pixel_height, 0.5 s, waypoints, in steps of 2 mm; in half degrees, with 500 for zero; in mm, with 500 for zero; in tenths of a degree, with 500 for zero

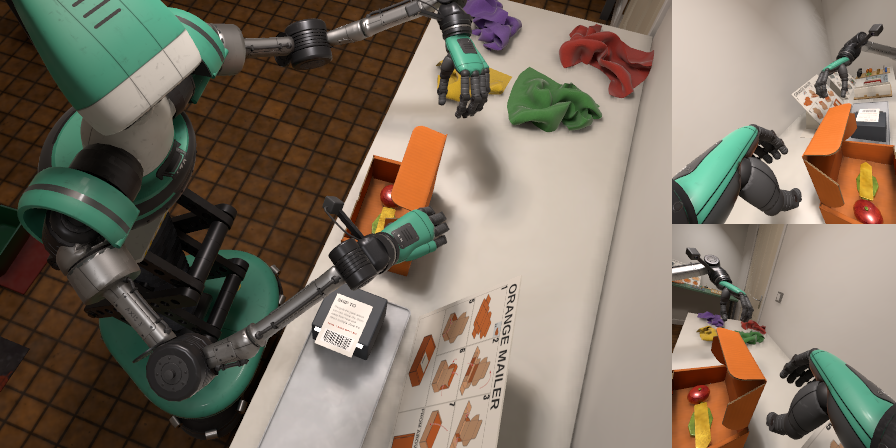R 140 1023 637, 16 87 46, 84 -36 39, 52, tips 15 13 125, 21 80 125, 4 80 125, -12 82 122, -28 83 109. L 241 1022 939, -15 88 -46, -44 36 82, 52, tips 15 -13 124, 21 -80 125, 4 -80 126, -13 -81 122, -28 -83 109. Base. Camera 2073, 0 84 54, 100 0 0

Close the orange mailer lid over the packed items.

R416223505500500501501t500500500i500500500m500500500r500500500l500500500 L446132506500500500501t500500500i500500500m500500500r500500500l500500500 B500500500
